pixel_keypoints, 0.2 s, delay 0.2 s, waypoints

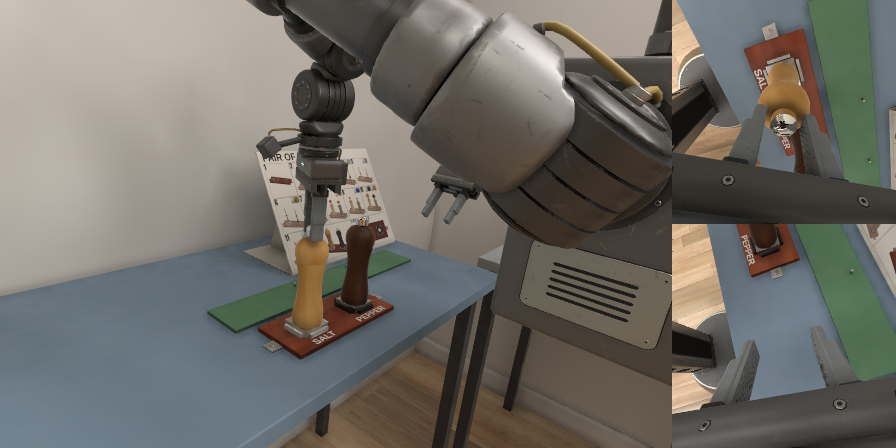R 237 -22 962, -55 81 -21, -66 -27 71, 52. L -37 8 675, -8 95 28, -29 -30 91, 34. Camera 392, 9 -96 -28

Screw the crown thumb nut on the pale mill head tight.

R624425499613490499587479500 L482397501462502477492511525
